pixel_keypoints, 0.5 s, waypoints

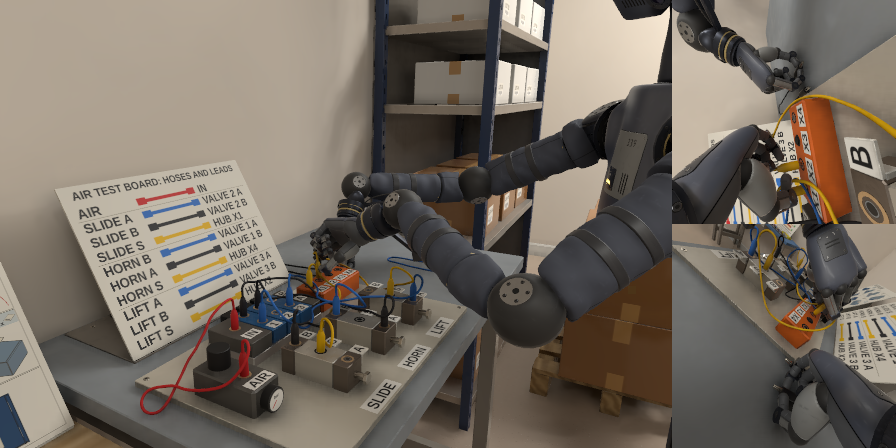R 24 123 1166, 0 97 25, -39 24 -89, 0, tips 18 35 106, 19 56 107, 6 45 62, -10 43 56, -22 42 50. L -42 89 984, -74 67 -2, 25 25 -94, 9, tips 17 -29 106, 18 -65 108, 6 -43 74, -10 -40 66, -22 -39 59. Base. Camera 1251, 0 -97 -25

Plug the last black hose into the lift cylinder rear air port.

R509504501510575501507579501t503518491i505481484m500499501r500500500l501500500 L521505500478569504475562497t500495500i501506500m500499500r500500500l501500500 B500500500
